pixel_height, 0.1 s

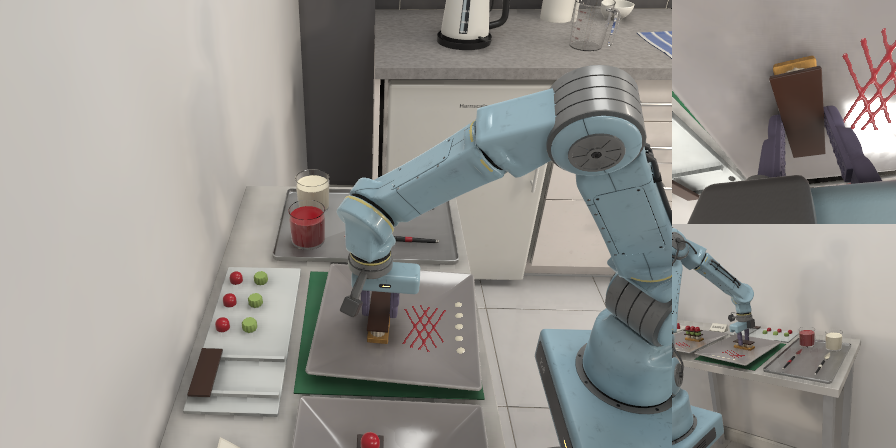R 42 685 725, 0 100 1, 99 0 -14, 34. Camera 728, -1 58 82, 100 2 0

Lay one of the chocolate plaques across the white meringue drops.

R368307042500500500506
